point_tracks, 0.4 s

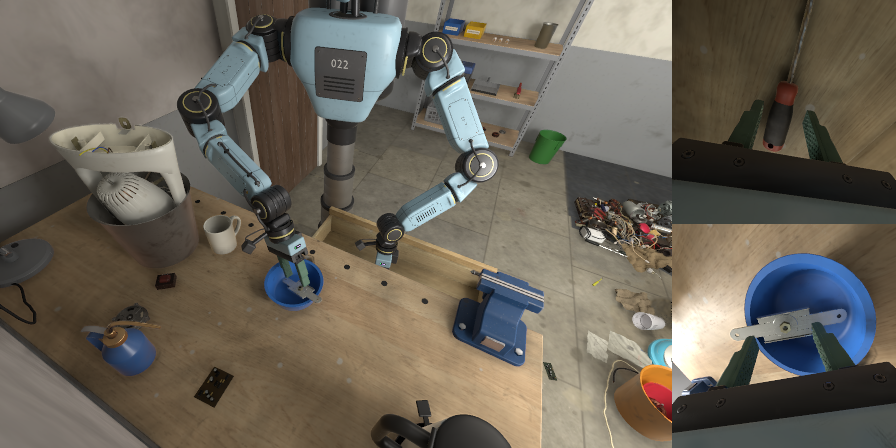R -103 136 779, 22 88 43, -68 -18 71, 65. L 151 173 1045, -7 78 63, 23 -60 77, 48. Camera 882, 5 -71 -70
0: (281.6, 235.5, 0.728)
1: (305.0, 280.6, 0.749)
2: (286.0, 270.6, 0.809)
10: (384.3, 247.9, 0.970)
11: (379.6, 266.0, 1.071)
12: (377.4, 280.3, 1.019)

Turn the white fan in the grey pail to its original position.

0: (278.5, 213.6, 0.727)
1: (300.9, 263.0, 0.712)
2: (271.2, 260.4, 0.774)
10: (388.4, 233.0, 0.933)
11: (382.4, 253.0, 1.034)
12: (380.6, 267.3, 0.982)
